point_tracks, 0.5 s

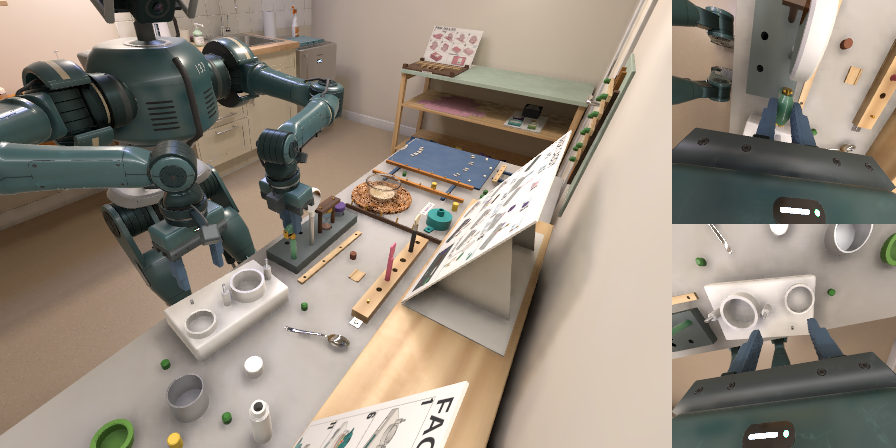R -243 85 626, -4 81 59, -56 47 -68, 63. L -101 3 799, 4 72 70, 82 37 -43, 19. Base. Camera 605, 4 -81 -59
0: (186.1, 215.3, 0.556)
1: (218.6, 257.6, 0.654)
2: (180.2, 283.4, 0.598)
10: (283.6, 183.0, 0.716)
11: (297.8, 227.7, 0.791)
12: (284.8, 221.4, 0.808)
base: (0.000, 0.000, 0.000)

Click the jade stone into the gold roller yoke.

0: (186.7, 215.5, 0.555)
1: (219.0, 257.7, 0.654)
2: (180.7, 283.6, 0.598)
10: (284.6, 189.6, 0.726)
11: (295.1, 231.4, 0.805)
12: (288.5, 228.1, 0.814)
